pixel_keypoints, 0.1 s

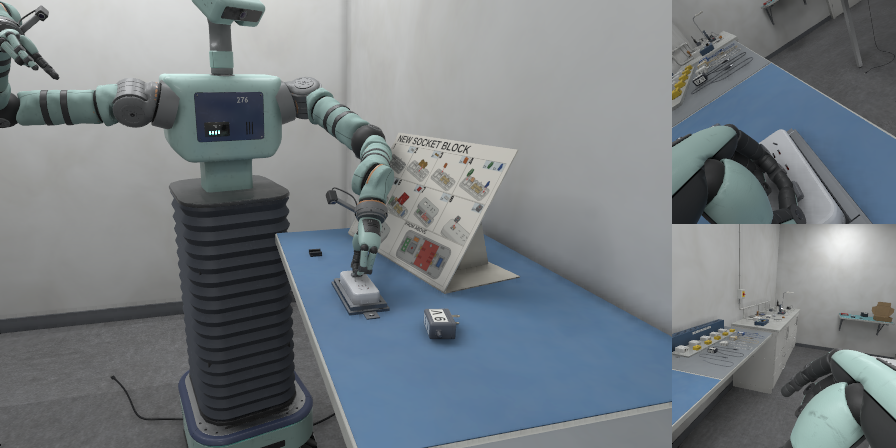R -538 -283 849, 70 70 14, 10 9 -99, 39, tips 13 4 104, 13 74 105, 6 37 62. L 38 100 886, -27 94 20, -22 -26 94, 0, tips 15 -33 89, 16 -42 90, 6 -37 59. Base. Camera 373, -1 -96 -28

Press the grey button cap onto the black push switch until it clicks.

R157195498217276502199263495t500499501i500500500m500500500 L535498504516583508520590502t501489495i502509495m500500498 B500500500
